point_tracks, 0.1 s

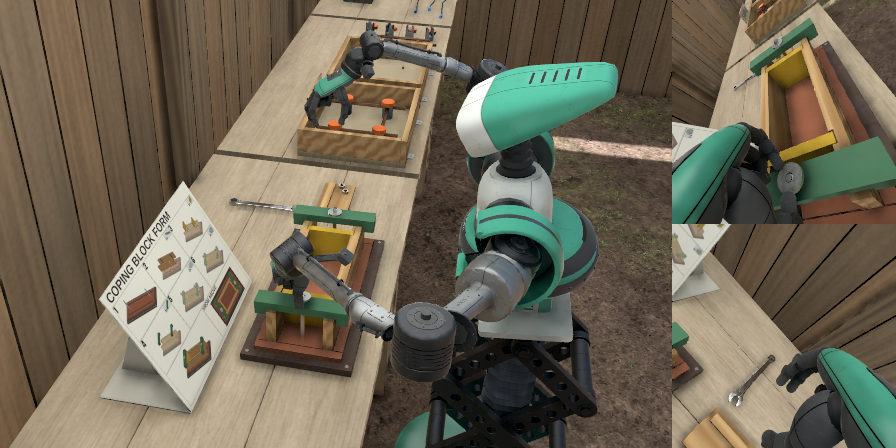R -19 -267 1941, -2 82 57, -100 2 -7, 51, tips 14 14 125, 24 79 126, 6 80 126, -10 40 66, -22 39 60. L -78 155 1568, -2 83 56, 7 56 -83, 16, tips 17 -25 107, 17 -66 108, 6 -44 68, -10 -41 60, -21 -40 55. Base. Camera 1148, 3 -83 -56
0: (328.1, 75.7, 1.873)
1: (341.2, 119.1, 1.944)
2: (313.7, 119.5, 1.939)
3: (0.014, 0.014, 0.125)
4: (0.024, 0.079, 0.126)
5: (0.006, 0.080, 0.126)
6: (-0.010, 0.040, 0.066)
7: (-0.022, 0.039, 0.060)
10: (297.6, 250.8, 1.501)
11: (297.9, 303.0, 1.554)
12: (297.5, 292.1, 1.583)
13: (0.017, -0.025, 0.107)
14: (0.017, -0.066, 0.108)
15: (0.006, -0.044, 0.068)
16: (-0.010, -0.041, 0.060)
17: (-0.021, -0.040, 0.055)
base: (0.000, 0.000, 0.000)

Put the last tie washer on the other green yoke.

0: (328.2, 75.7, 1.873)
1: (341.3, 119.1, 1.944)
2: (313.7, 119.5, 1.939)
3: (0.015, 0.013, 0.125)
4: (0.024, 0.080, 0.126)
6: (-0.010, 0.041, 0.066)
7: (-0.021, 0.039, 0.060)
10: (297.7, 250.7, 1.502)
11: (298.1, 302.3, 1.555)
12: (297.7, 292.5, 1.582)
13: (0.017, -0.026, 0.106)
14: (0.018, -0.062, 0.106)
16: (-0.010, -0.042, 0.060)
